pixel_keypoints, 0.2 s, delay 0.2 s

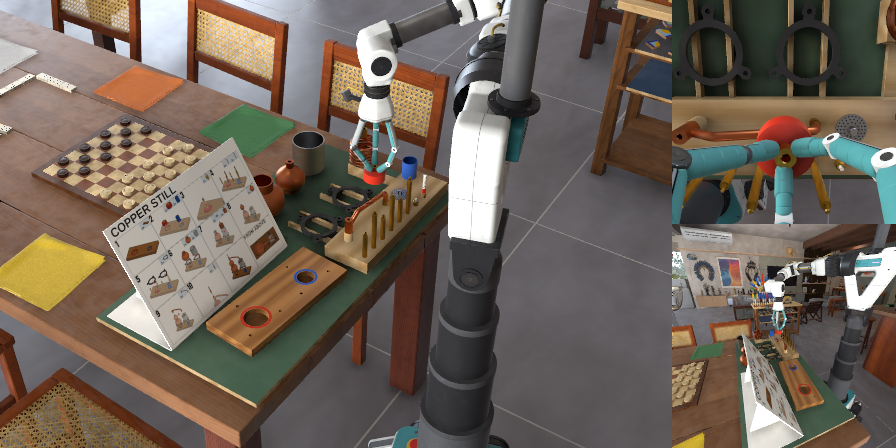R 93 -139 2270, 0 78 63, 90 -28 35, 12, tips 0 -11 199, 11 7 199, -11 6 199. Base. Camera 1496, 0 -78 -63

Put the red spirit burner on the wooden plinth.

R504386473499451474507448473t500509497i486492494m515493494 B500500500
